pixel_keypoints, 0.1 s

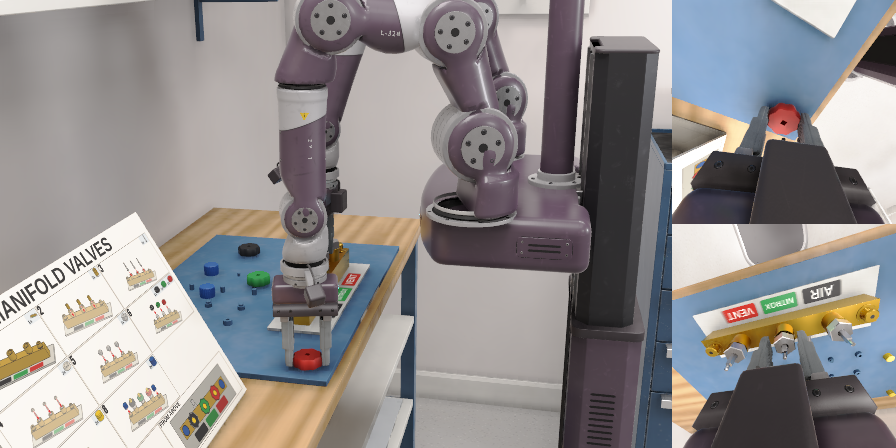R -27 48 1492, 2 95 30, -31 29 -91, 38. L -43 197 1250, 2 95 30, 100 -2 0, 43. Base. Camera 590, -2 -95 -30

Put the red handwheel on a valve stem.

R483442500489531500479546500 L468583500490693500452694500 B500500500
